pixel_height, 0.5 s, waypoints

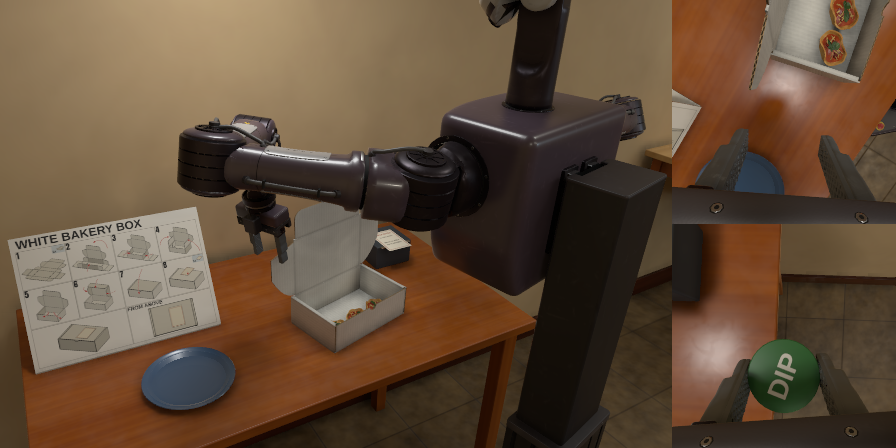R 399 741 1518, -19 95 26, 81 0 59, 54. L -130 619 1100, 12 99 12, 82 -3 -57, 60. Base. Camera 876, 1 44 90, 100 -2 0

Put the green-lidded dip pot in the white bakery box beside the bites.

R464221135500500500497 L269252256500500500500 B496503476
